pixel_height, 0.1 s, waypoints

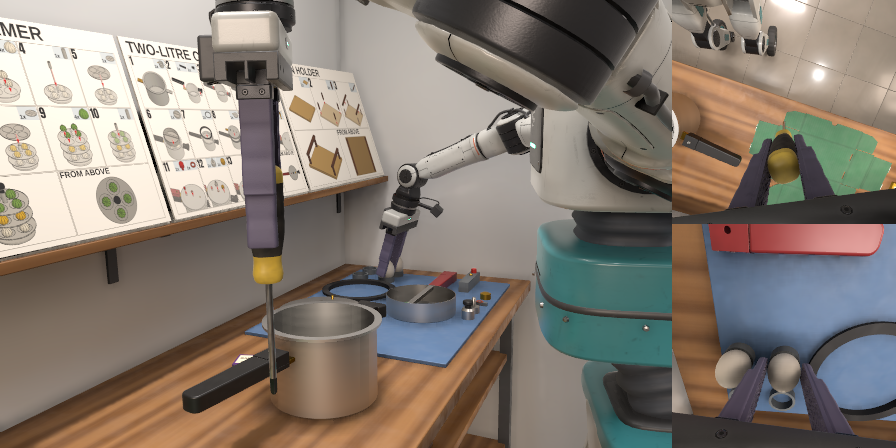R 123 372 1500, -25 96 16, -53 0 -85, 46. L -62 84 491, 0 100 0, 0 0 -100, 29. Base. Camera 412, 0 16 99, 100 3 0

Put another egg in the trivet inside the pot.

R386268041500501500494 L265228328500500500471 B500500500
